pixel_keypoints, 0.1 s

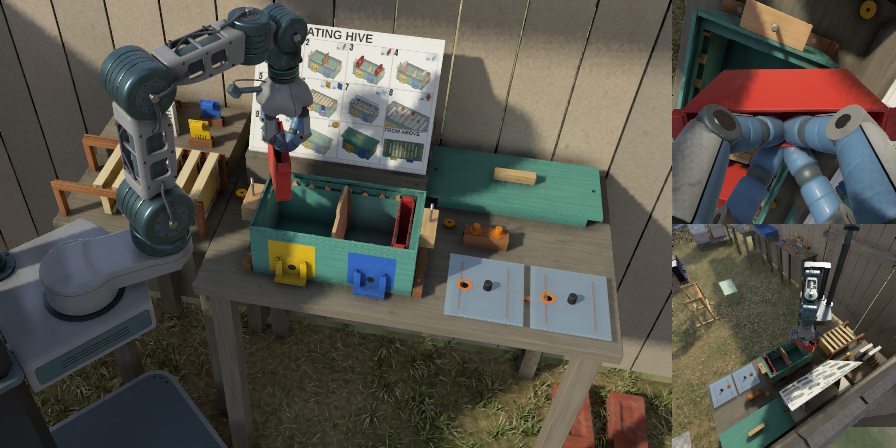R -102 -168 1520, -2 71 70, 57 -57 59, 2, tips 0 -11 156, 11 0 156, 0 10 157, -11 0 156. Base. Camera 1223, 2 -71 -70

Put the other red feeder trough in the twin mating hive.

R450311491448387494454382490t499521487i464499470m498461465r537499469 B500500500
